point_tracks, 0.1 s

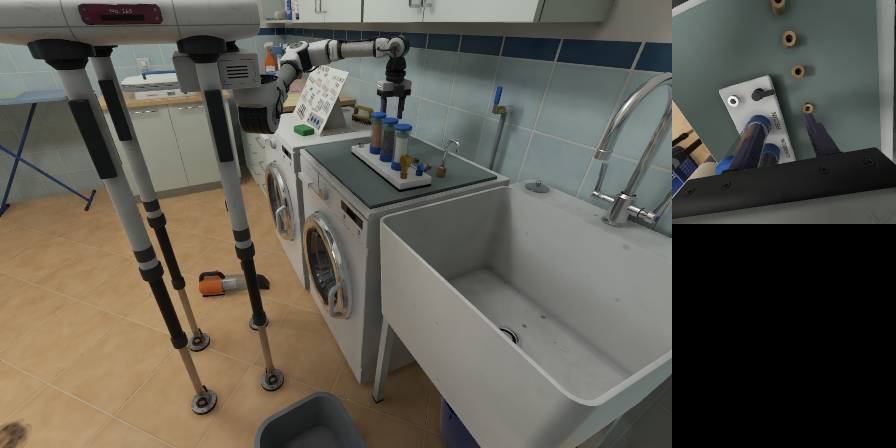R 204 -397 1184, 0 83 55, 95 -17 27, 56. Base. Camera 1307, -1 -85 -53
0: (393.9, 80.0, 1.117)
1: (381.2, 116.0, 1.174)
2: (399.7, 114.3, 1.194)
base: (0.000, 0.000, 0.000)

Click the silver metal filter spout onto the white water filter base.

0: (405.9, 76.1, 1.077)
1: (392.2, 113.7, 1.132)
2: (411.0, 111.8, 1.154)
